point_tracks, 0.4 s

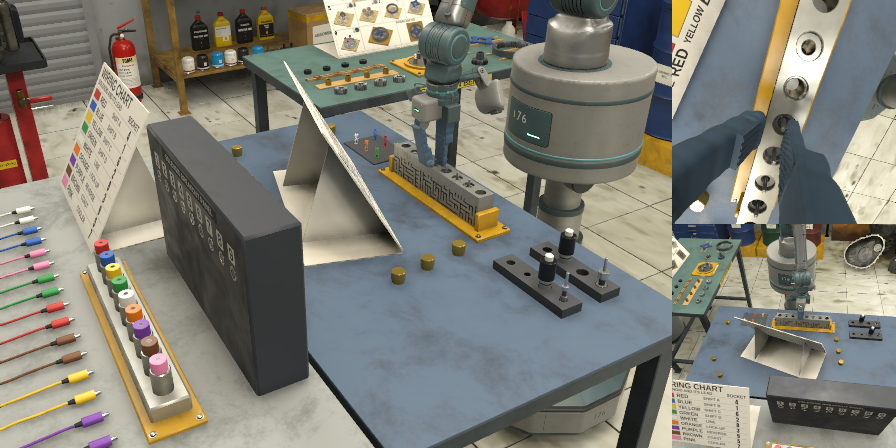R 218 -137 1498, 3 86 51, 88 -27 40, 20. Base. Camera 726, -2 -87 -50
0: (440.1, 105.1, 1.436)
1: (429.9, 160.7, 1.490)
2: (445.3, 156.2, 1.506)
base: (0.000, 0.000, 0.000)

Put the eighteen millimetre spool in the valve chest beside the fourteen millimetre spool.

0: (441.8, 102.8, 1.435)
1: (431.6, 158.5, 1.489)
2: (447.0, 154.1, 1.505)
